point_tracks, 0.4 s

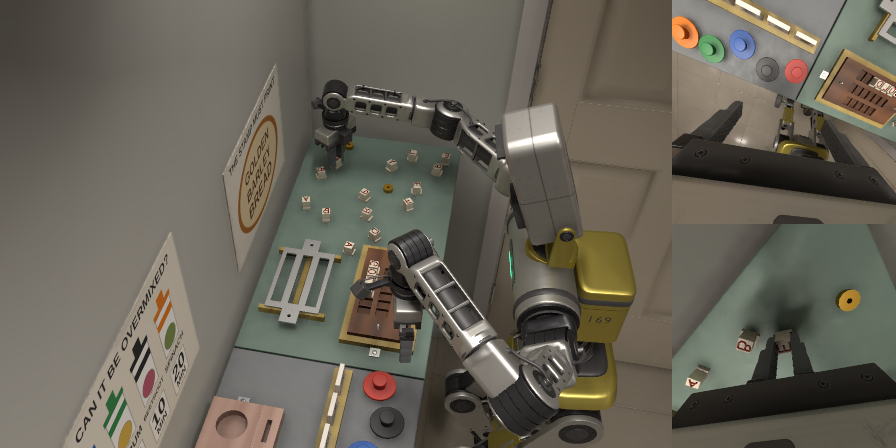R 0 -173 2061, 1 70 71, 66 -54 52, 19. L 125 192 1406, 2 70 71, 4 -71 70, 110. Base. Camera 1382, -2 -70 -71
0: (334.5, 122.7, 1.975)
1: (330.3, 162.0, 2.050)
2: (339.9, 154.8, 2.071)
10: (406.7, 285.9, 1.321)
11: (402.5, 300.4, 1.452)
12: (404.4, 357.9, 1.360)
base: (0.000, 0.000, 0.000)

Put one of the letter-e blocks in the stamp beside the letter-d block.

0: (336.6, 121.1, 1.917)
1: (335.1, 160.1, 1.997)
2: (339.1, 155.8, 2.009)
10: (406.8, 285.9, 1.320)
11: (402.6, 300.4, 1.451)
12: (404.4, 358.0, 1.360)
base: (0.000, 0.000, -0.001)
